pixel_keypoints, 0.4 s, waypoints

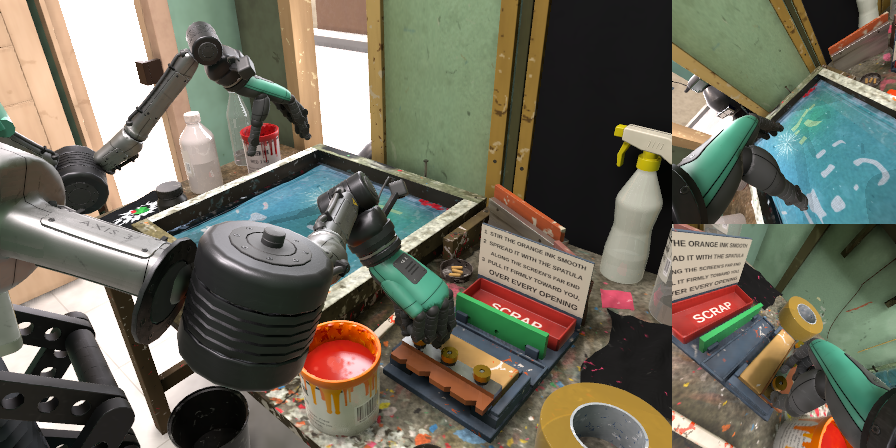R 121 155 741, 6 85 52, 82 26 -52, 18, tips 15 24 124, 15 69 125, 7 43 74, -10 41 66, -22 39 59. L -107 -155 988, 7 86 51, -81 35 -48, 96, tips 15 12 123, 21 -106 124, 4 -106 125, -13 -107 122, -28 -104 102. Base. Camera 597, -7 -86 -51

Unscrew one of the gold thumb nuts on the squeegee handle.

R586559504576653505592673498t501500500i500499500m500500500r500500499l500500500 L434281500416389500468364500 B500500500
